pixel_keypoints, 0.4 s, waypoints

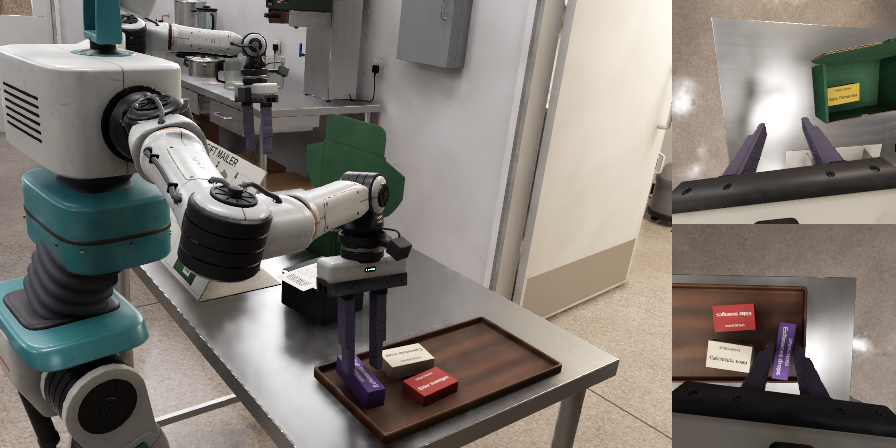R 40 210 950, 1 98 19, -90 9 -43, 36. L -202 -199 1639, 3 97 25, 68 16 -72, 62. Base. Camera 573, 7 -94 -34

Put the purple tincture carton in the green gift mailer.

R524614509540720509508731509 L420316500 B500500500
